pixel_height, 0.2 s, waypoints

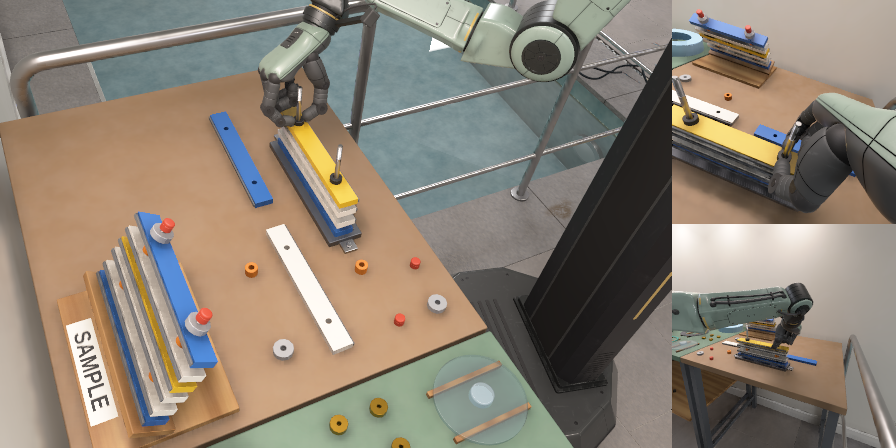R -2 721 853, 16 93 -34, -90 0 -44, 5, tips 23 38 128, 24 71 131, 8 52 82, -14 49 73. Base. Camera 812, 7 75 66, 100 -9 0

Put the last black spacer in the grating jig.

R296123090501500500495t500502499i500497498m500500500r500500500
